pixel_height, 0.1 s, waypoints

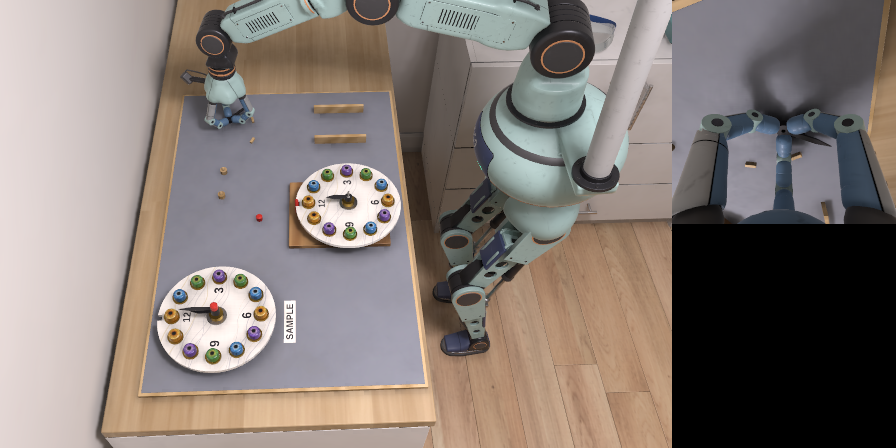R -248 1113 1124, -1 100 0, 68 1 74, 10, tips 0 -14 132, 12 6 132, -11 6 131. Base. Camera 1126, 0 81 59, 100 0 0

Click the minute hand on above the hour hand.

R230108063500500500490t500517486i477488478m522488479 B500500500
